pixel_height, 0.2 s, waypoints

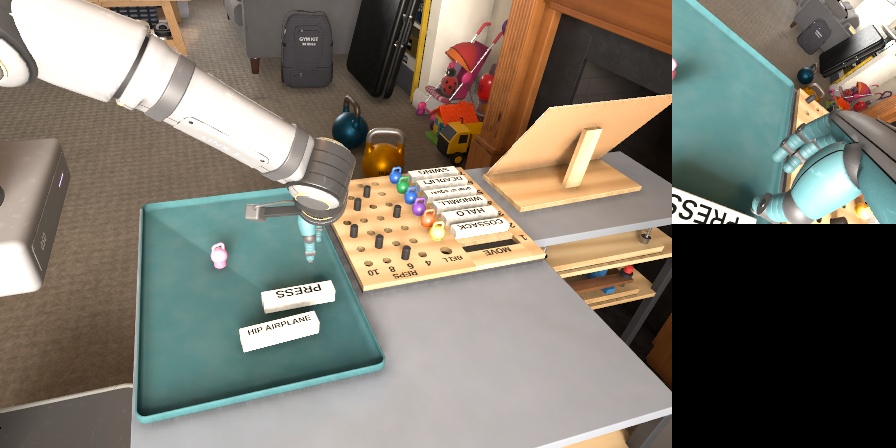R -16 456 560, -1 100 1, 1 -1 100, 33, tips 13 17 105, 18 62 106, 3 62 105. Base. Camera 548, 3 60 80, 100 -5 0

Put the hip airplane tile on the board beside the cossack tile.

R291274087499474500501t500500500i500500500m500500500 B500500500
